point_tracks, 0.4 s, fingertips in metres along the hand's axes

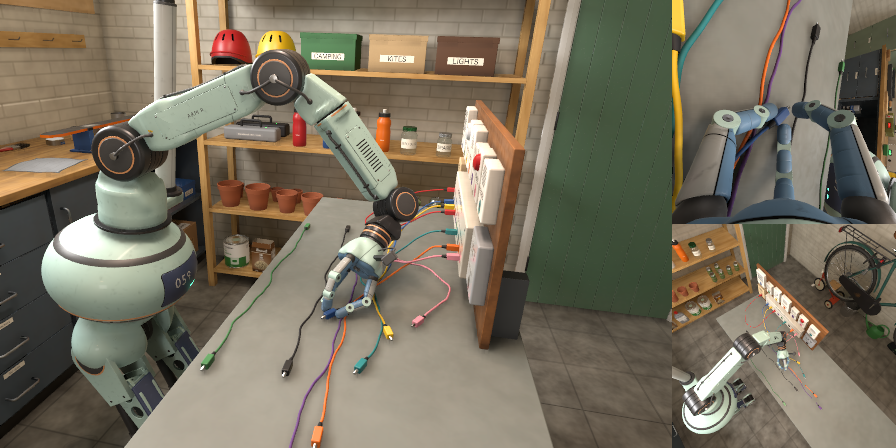R -6 157 855, -52 77 -36, -85 -51 13, 21, tips 0 -17 146, 17 10 146, -17 10 146. Base. Camera 477, 3 -93 -36
0: (363.4, 255.1, 0.898)
1: (341.2, 311.3, 0.852)
2: (322.8, 299.7, 0.858)
3 thumb: (0.000, -0.017, 0.146)
4 index: (0.017, 0.010, 0.146)
5 middle: (-0.017, 0.010, 0.146)
base: (0.000, 0.000, 0.000)

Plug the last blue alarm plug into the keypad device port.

0: (364.2, 257.2, 0.899)
1: (339.4, 311.8, 0.855)
2: (326.2, 303.5, 0.858)
3 thumb: (0.000, -0.013, 0.146)
4 index: (0.011, 0.006, 0.146)
5 middle: (-0.013, 0.007, 0.146)
